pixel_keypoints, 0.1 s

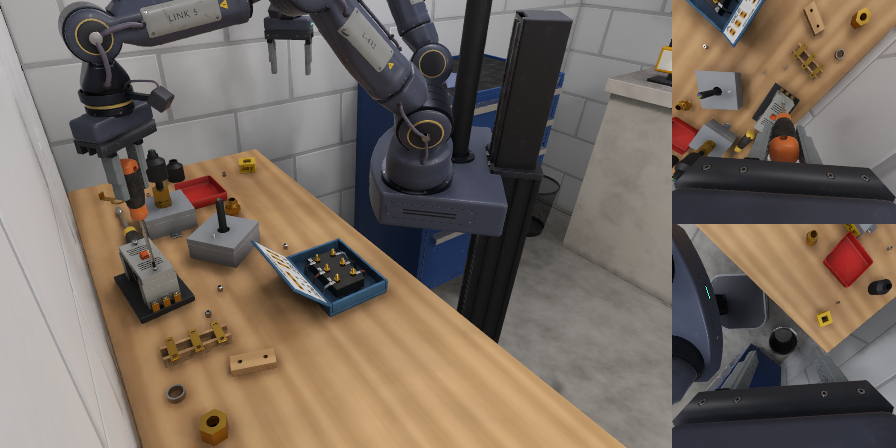R -113 -390 1149, 0 85 53, -99 -8 13, 76. L -318 -59 709, 0 85 53, -35 50 -79, 33. Base. Camera 1425, 0 -85 -53

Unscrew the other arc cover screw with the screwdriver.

R452191500 L277333501295450519299441484 B500500500
